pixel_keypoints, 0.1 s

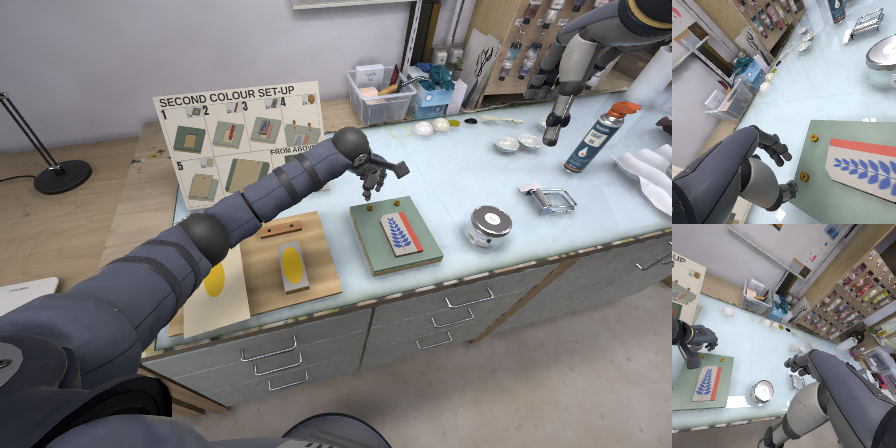R 272 -149 377, 0 64 77, 26 -75 61, 96, tips 15 -12 123, 21 106 124, 4 106 125, -13 107 122, -28 104 102. L 92 -84 741, 0 63 77, -51 67 -54, 27, tips 15 -26 124, 23 -68 125, 6 -68 125, -10 -40 66, -21 -39 60. Base. Camera 619, 0 -64 -77

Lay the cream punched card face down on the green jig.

R771161499 L539393500t500500500i501500500m500500500r500500500l500500500 B489500520
